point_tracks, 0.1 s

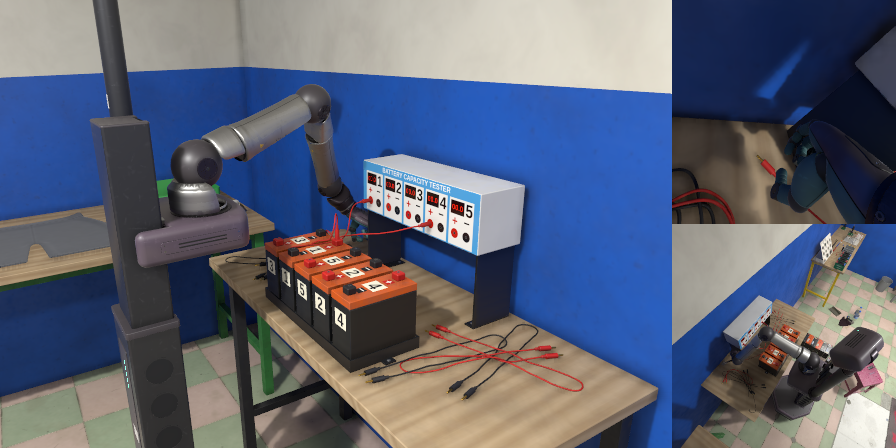R 100 64 1785, 3 93 38, 100 0 -7, 12, tips 17 28 106, 17 66 108, 6 44 74, -10 40 66, -22 39 59. Base. Camera 1502, -2 -95 -32
0: (365.5, 208.2, 1.740)
1: (360.8, 242.5, 1.786)
2: (370.5, 242.6, 1.784)
3: (0.017, 0.028, 0.106)
4: (0.017, 0.066, 0.108)
5: (0.006, 0.044, 0.074)
6: (-0.010, 0.040, 0.066)
7: (-0.022, 0.039, 0.059)
base: (0.000, 0.000, 0.000)

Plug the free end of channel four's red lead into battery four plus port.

0: (365.6, 208.9, 1.740)
1: (360.9, 243.2, 1.786)
2: (370.6, 243.3, 1.784)
3: (0.017, 0.028, 0.107)
5: (0.006, 0.044, 0.073)
7: (-0.021, 0.039, 0.059)
